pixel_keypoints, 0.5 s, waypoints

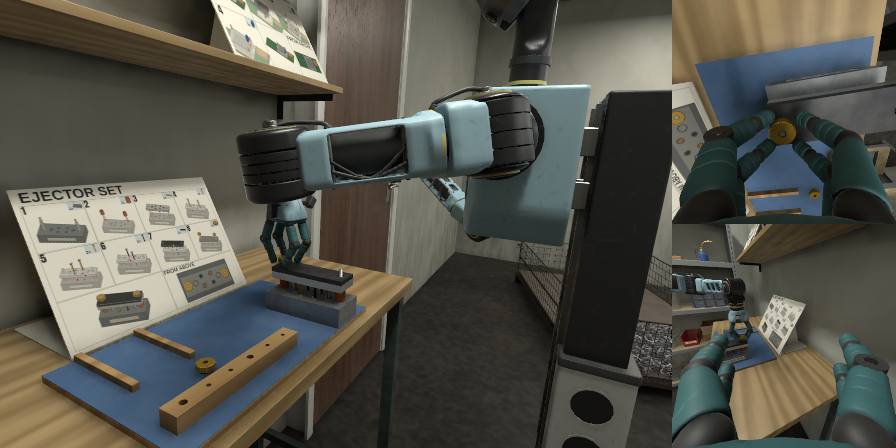R 106 -170 1175, -83 15 -54, -56 -22 80, 112, tips 19 -66 131, 19 66 131, -19 66 131, -19 -66 131. L -109 71 834, -4 98 20, 80 15 -58, 19, tips 18 18 131, 19 -17 131, -19 -17 131, -19 18 131. Base. Camera 1226, 4 -98 -20

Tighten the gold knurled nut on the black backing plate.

R562412501 L450465500456546526442548475t500499500i500500500m500500500r500500500 B500500500
